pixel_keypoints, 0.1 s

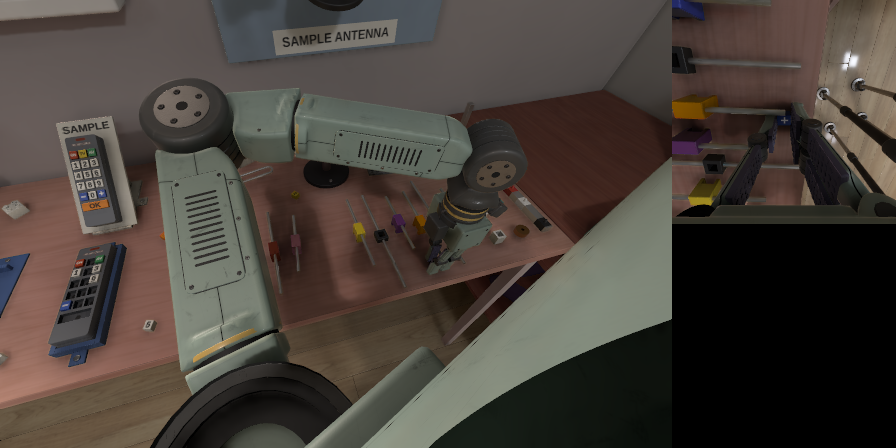R 194 69 548, 0 63 78, 31 74 -60, 15. Base. Camera 495, 0 -63 -78

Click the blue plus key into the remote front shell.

R620488488596540487603557493 B500500500
